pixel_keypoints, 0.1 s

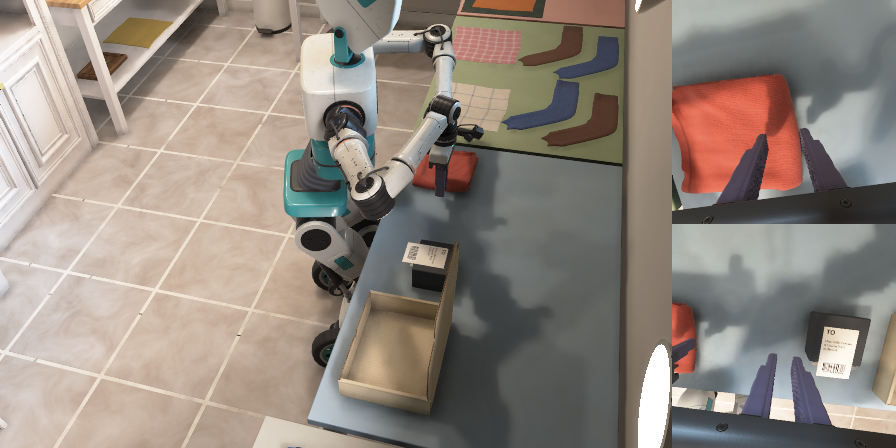R 286 -96 1854, 7 72 69, -32 67 -67, 20. L 331 -151 2140, 10 64 76, -28 75 -60, 44. Base. Camera 1452, -7 -72 -69

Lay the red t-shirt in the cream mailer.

L604389501602441502605418501 B500500500
